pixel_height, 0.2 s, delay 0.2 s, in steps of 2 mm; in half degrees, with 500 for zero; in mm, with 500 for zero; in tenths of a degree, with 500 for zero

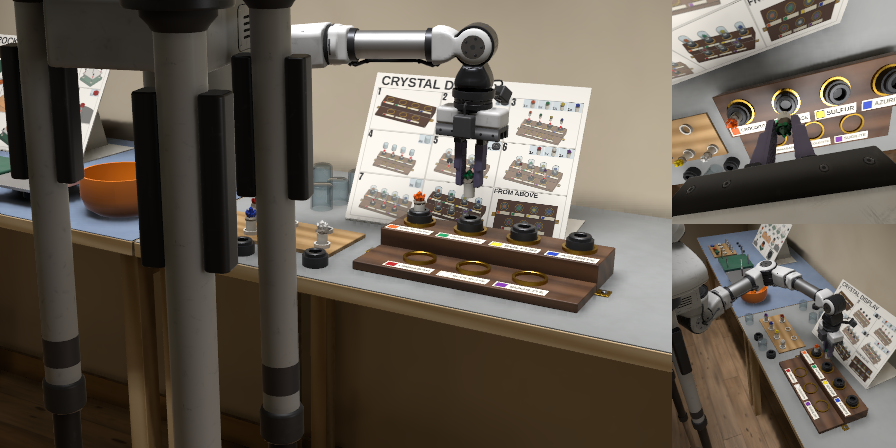R 226 416 1611, 0 100 1, 87 1 -50, 21. Base. Camera 1355, 0 29 96, 100 0 0

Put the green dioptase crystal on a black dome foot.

R472186463500500499496 B500500500
